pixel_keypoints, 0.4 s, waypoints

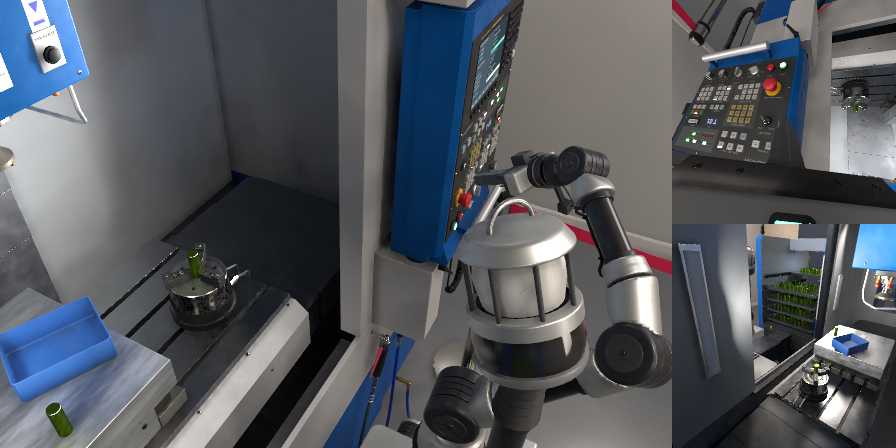R 331 -102 1325, -47 2 88, -80 42 -43, 0. Camera 1121, -1 -77 -64

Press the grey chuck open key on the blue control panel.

R705400549668391542662394542
